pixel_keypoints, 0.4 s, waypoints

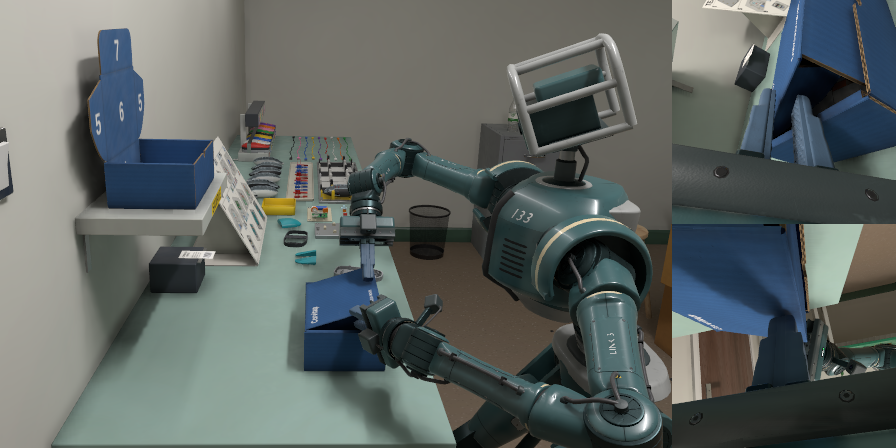R 64 100 1304, 1 88 -47, 100 2 4, 0. L 42 169 1185, -46 -12 88, 33 90 30, 16. Base. Camera 627, 2 -95 -30

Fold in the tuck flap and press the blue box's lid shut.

R532510505529590506539590506 L561691446528673452521647451 B500500500
